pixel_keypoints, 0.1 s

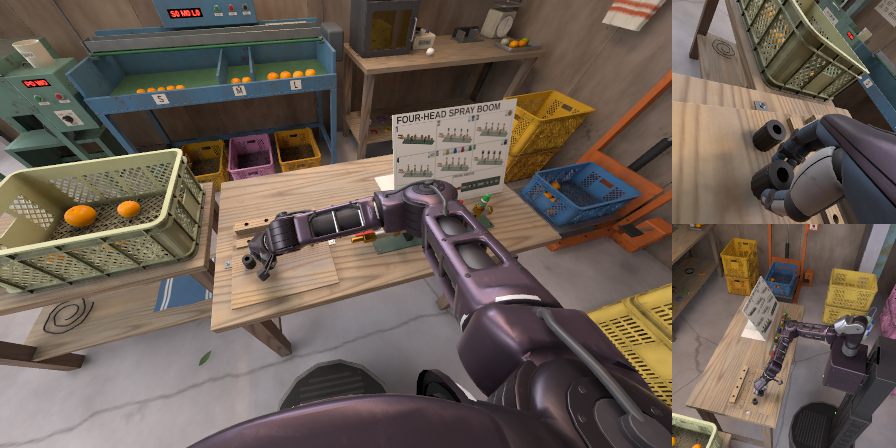R -182 95 594, 0 61 79, -85 -42 32, 23, tips 13 21 104, 20 57 105, 5 56 105, -9 34 52, -18 33 47. Base. Head -9 52. Camera 568, 0 -61 -79

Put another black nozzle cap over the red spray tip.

R416499448434546460426539453t501515496i499491498m500492498r500500499l501500499 B500500500
